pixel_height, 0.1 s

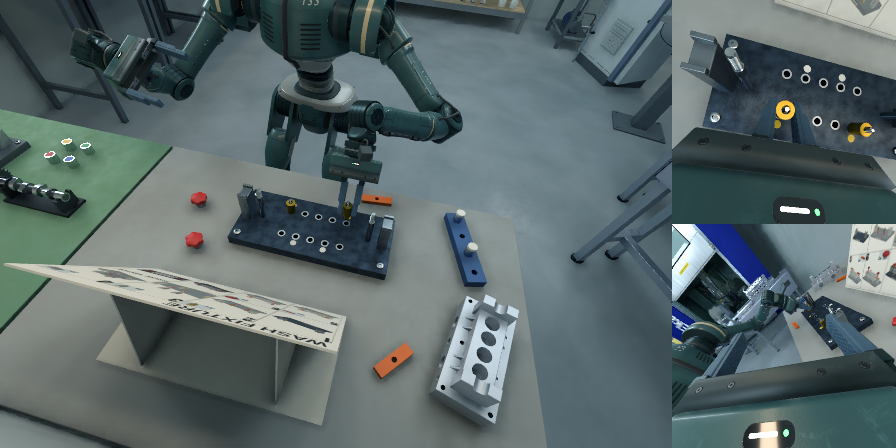R -336 349 661, 93 7 -36, -35 43 -83, 110. L 58 542 477, -14 80 -59, -97 0 23, 21. Base. Camera 618, 4 78 62, 100 -6 0

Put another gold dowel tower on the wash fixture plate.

R169077269 L346210072500500501481
